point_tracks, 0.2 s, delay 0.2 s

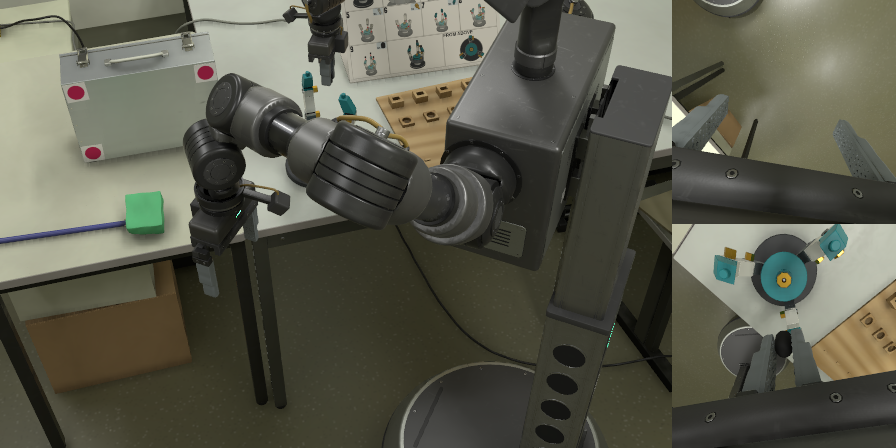R -17 -321 2014, 4 70 71, 27 -70 66, 17. L -155 53 1370, 3 70 71, -42 66 -63, 110. Base. Camera 1494, -3 -70 -71
0: (324.4, 28.7, 1.928)
1: (324.7, 80.5, 2.002)
2: (329.4, 70.5, 2.026)
10: (220.9, 200.9, 1.285)
11: (208.3, 289.7, 1.330)
12: (251.5, 230.0, 1.411)
base: (0.000, 0.000, 0.000)

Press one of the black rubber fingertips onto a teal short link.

0: (287.3, 38.9, 1.913)
1: (289.4, 88.4, 1.993)
2: (292.3, 82.8, 2.006)
10: (220.9, 200.9, 1.285)
11: (208.4, 289.7, 1.330)
12: (251.6, 229.9, 1.411)
